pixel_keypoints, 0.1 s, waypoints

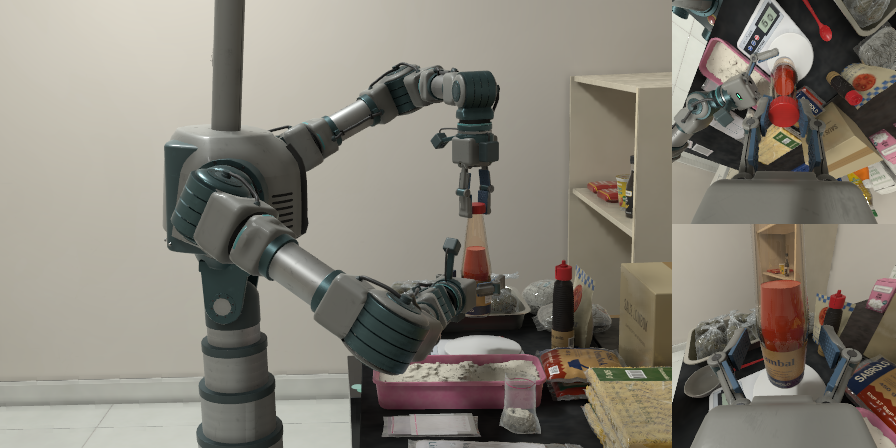R 268 104 1655, 52 -20 83, 85 7 -52, 87. L 260 -30 1626, 4 98 21, 81 -15 56, 35. Base. Camera 627, -4 -98 -20

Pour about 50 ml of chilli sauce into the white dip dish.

R615602506615573506667581506 L637378500645470498628475501 B500501500
